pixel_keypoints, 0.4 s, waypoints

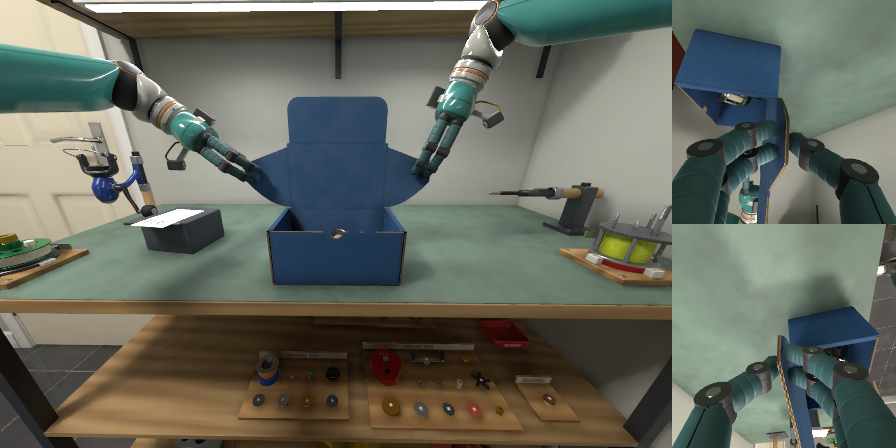R 172 -112 444, -34 86 39, -19 34 -92, 0, tips 0 -9 147, 12 7 147, -12 10 148. L -169 -106 453, 78 53 33, -17 -33 93, 6, tips 0 10 145, 12 -13 146, -12 -12 146. Base. Head 0 20. Camera 1011, 0 -94 -34

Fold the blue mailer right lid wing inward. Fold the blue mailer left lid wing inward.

R618318488585415481586417493t500515491i500489493m500485493 L355361472415421480414422493t500499500i500506501m500500500 B500500500
